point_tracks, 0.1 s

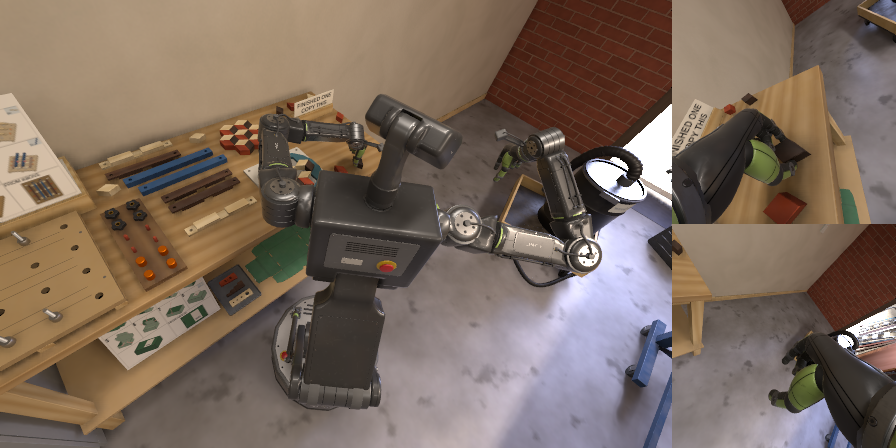R 525 -170 996, -15 60 79, 33 -72 61, 29, tips 15 16 124, 15 77 126, 7 43 74, -10 40 66, -22 39 59. L 92 -268 1296, -14 60 79, -37 71 -60, 16, tips 15 -25 124, 16 -69 125, 6 -44 70, -9 -40 62, -21 -39 56. Base. Camera 889, 14 -60 -79
0: (518.7, 141.2, 0.902)
1: (495.9, 175.7, 0.981)
2: (496.0, 166.4, 1.011)
3: (0.015, 0.016, 0.124)
4: (0.015, 0.077, 0.126)
5: (0.007, 0.043, 0.074)
6: (-0.010, 0.040, 0.066)
7: (-0.022, 0.039, 0.059)
10: (362.7, 136.6, 1.201)
11: (355.4, 162.4, 1.285)
12: (358.2, 157.3, 1.307)
13: (0.015, -0.025, 0.124)
14: (0.016, -0.069, 0.125)
15: (0.006, -0.044, 0.070)
16: (-0.009, -0.040, 0.062)
17: (-0.021, -0.039, 0.056)
base: (0.000, 0.000, 0.000)

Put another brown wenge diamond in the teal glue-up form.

0: (518.7, 141.2, 0.901)
1: (495.9, 175.7, 0.981)
2: (496.0, 166.4, 1.011)
3: (0.015, 0.017, 0.124)
6: (-0.010, 0.040, 0.065)
7: (-0.021, 0.039, 0.059)
10: (359.4, 131.5, 1.173)
11: (352.5, 157.1, 1.261)
12: (354.6, 154.1, 1.274)
13: (0.016, -0.038, 0.121)
14: (0.017, -0.057, 0.122)
15: (0.006, -0.044, 0.067)
16: (-0.009, -0.040, 0.059)
17: (-0.021, -0.039, 0.054)
